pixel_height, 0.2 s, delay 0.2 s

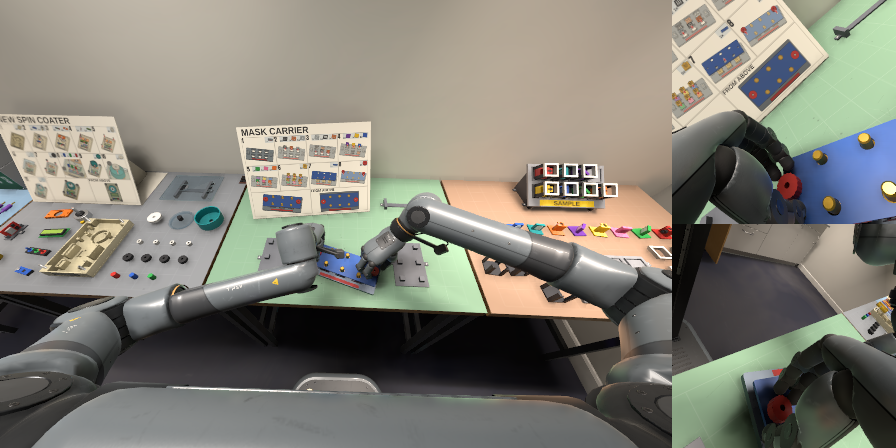R 112 572 291, -1 100 1, -93 0 -38, 31, tips 17 23 123, 26 71 125, 6 70 125, -13 40 67. L -55 571 353, 1 100 -1, -7 -1 -100, 31, tips 17 -23 124, 26 -71 125, 6 -70 125, -13 -40 67. Base. Camera 619, 0 78 62, 100 0 0

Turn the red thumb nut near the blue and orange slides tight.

R375269045499512500488t500509498i500494499m500493498r500500499 L316250046500513502486t500490498i500507499m500509498r500500499 B500500500
